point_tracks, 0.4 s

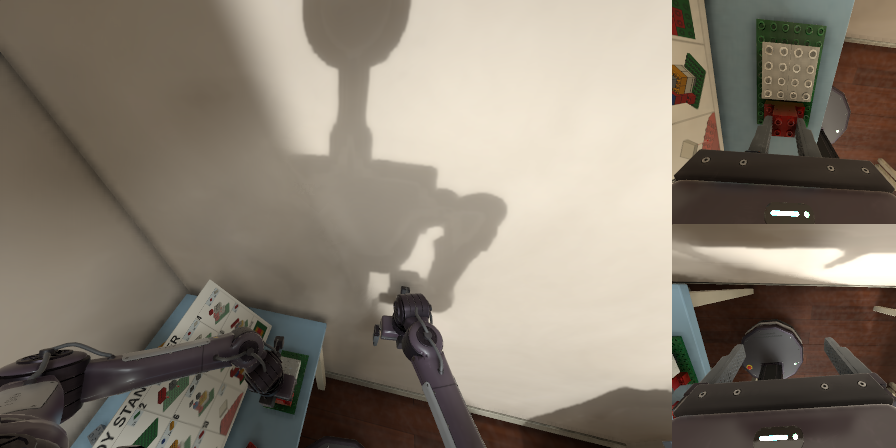R 177 351 688, 0 74 68, 99 7 -8, 110. L -162 483 667, 0 74 68, 98 13 -14, 30. Base. Camera 872, 0 -73 -68
0: (403.1, 324.2, 0.607)
1: (372.8, 339.9, 0.693)
2: (417.6, 344.7, 0.683)
10: (270.1, 380.4, 0.586)
11: (286.5, 394.2, 0.663)
12: (269.7, 390.2, 0.670)
base: (0.000, 0.000, 0.000)

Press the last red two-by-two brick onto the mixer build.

0: (403.1, 324.2, 0.607)
1: (372.8, 339.8, 0.693)
2: (417.6, 344.6, 0.684)
10: (270.5, 380.4, 0.586)
11: (294.1, 396.2, 0.661)
12: (262.9, 388.4, 0.674)
base: (0.000, 0.000, 0.001)
